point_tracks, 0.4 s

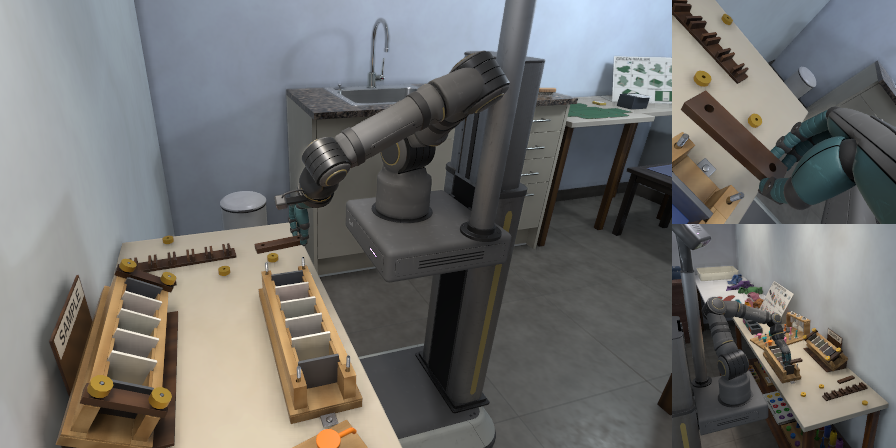R -70 26 880, -2 90 44, -37 -42 83, 17, tips 13 25 105, 20 55 106, 5 55 105. Base. Camera 540, 1 -90 -44
0: (299.0, 179.5, 0.828)
1: (303.0, 240.0, 0.865)
2: (297.4, 231.8, 0.896)
3: (0.013, 0.025, 0.105)
4: (0.020, 0.055, 0.106)
5: (0.005, 0.055, 0.105)
base: (0.000, 0.000, 0.000)

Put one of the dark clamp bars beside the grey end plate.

0: (302.9, 190.6, 0.819)
1: (305.7, 249.5, 0.862)
2: (303.0, 244.3, 0.881)
3: (0.015, 0.045, 0.097)
4: (0.018, 0.043, 0.102)
5: (0.004, 0.047, 0.101)
